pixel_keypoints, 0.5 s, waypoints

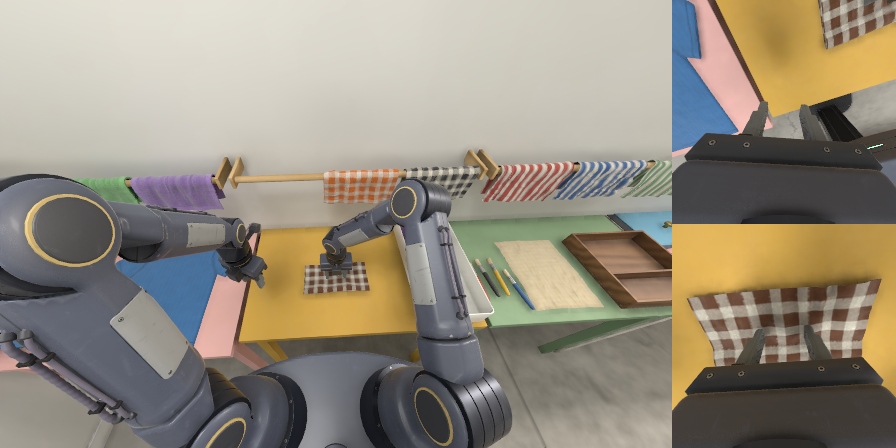R 0 196 864, 0 66 75, 100 -4 4, 56. L -244 167 661, 0 66 75, 93 27 -25, 45. Base. Head -3 49. Camera 804, 0 -66 -75

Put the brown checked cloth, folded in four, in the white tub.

R499552512 B500500500 E499500
